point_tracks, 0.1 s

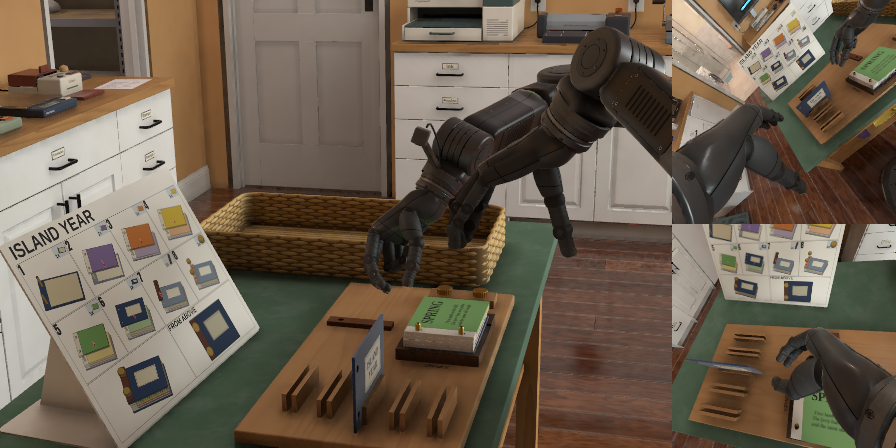R 84 79 1500, -2 91 -41, -86 19 47, 23, tips 15 28 125, 24 66 125, 6 66 125, -10 40 66, -22 39 60. L 197 18 1161, 3 95 30, 90 11 -43, 96, tips 15 12 123, 21 -106 124, 4 -106 125, -13 -107 122, -28 -104 102. Base. Camera 667, -3 -96 -29
0: (394.0, 202.5, 1.549)
1: (407.6, 276.1, 1.489)
2: (381.1, 281.2, 1.510)
3: (0.015, 0.028, 0.125)
4: (0.024, 0.066, 0.125)
5: (0.006, 0.066, 0.125)
6: (-0.010, 0.040, 0.066)
7: (-0.022, 0.039, 0.060)
10: (516.7, 132.4, 1.125)
11: (566.0, 245.5, 1.135)
12: (463.9, 233.2, 1.186)
13: (0.015, 0.012, 0.123)
14: (0.021, -0.106, 0.124)
15: (0.004, -0.106, 0.125)
16: (-0.013, -0.107, 0.122)
17: (-0.028, -0.104, 0.102)
base: (0.000, 0.000, 0.000)

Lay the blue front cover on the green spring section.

0: (397.4, 215.7, 1.514)
1: (402.2, 292.8, 1.456)
2: (372.4, 292.5, 1.471)
4: (0.024, 0.065, 0.126)
5: (0.007, 0.066, 0.125)
7: (-0.021, 0.039, 0.060)
10: (516.4, 132.4, 1.125)
11: (565.7, 245.4, 1.136)
12: (463.7, 233.0, 1.186)
